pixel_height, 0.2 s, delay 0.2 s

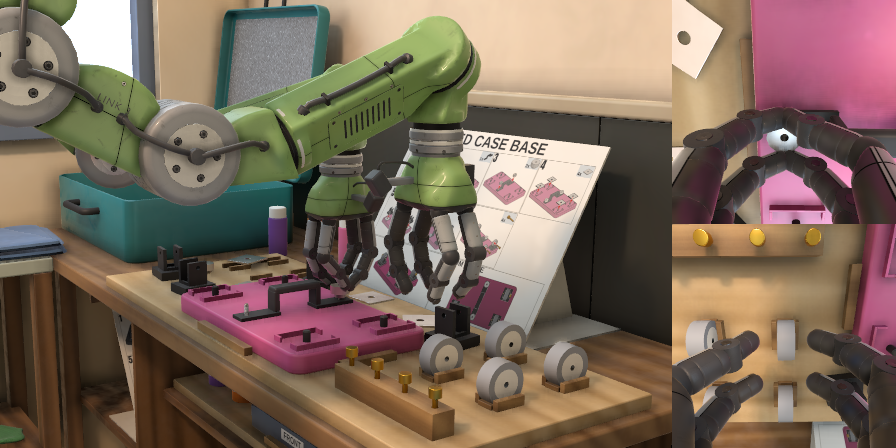R 110 270 1051, 0 100 0, -56 0 83, 34, tips 18 -25 147, 18 25 147, -18 25 147, -18 -25 146. L 6 327 1296, 0 100 0, -85 0 -53, 0, tips 19 3 144, 18 -4 145, -18 -3 144, -18 5 146. Base. Camera 404, 0 19 98, 100 0 0

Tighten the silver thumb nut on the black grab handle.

R432283133500500500499t500500500i500501500m500500500r500500500 L339279076500607500500t500474482i500539469m500537470r500459467 B500500500
